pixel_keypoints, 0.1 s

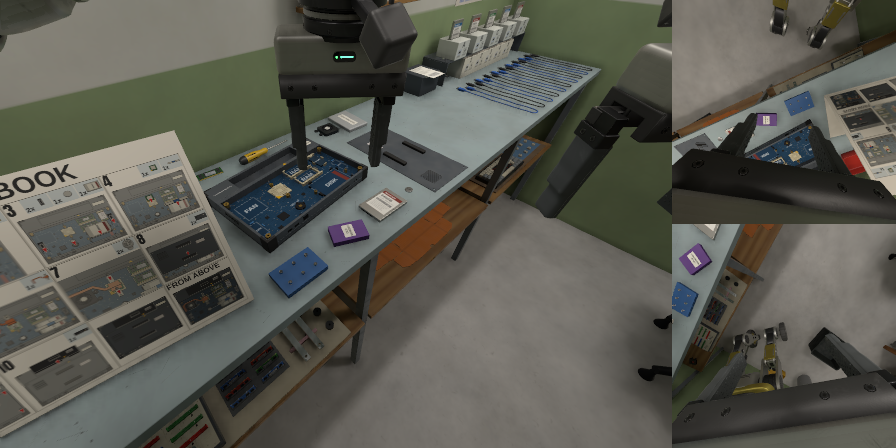R 258 -21 256, 0 69 73, 100 -2 2, 110. L 3 -79 319, -1 70 72, -100 6 -8, 72. Base. Camera 1311, 0 -69 -73

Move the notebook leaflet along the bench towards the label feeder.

R890244498 L469149368437381363504371405
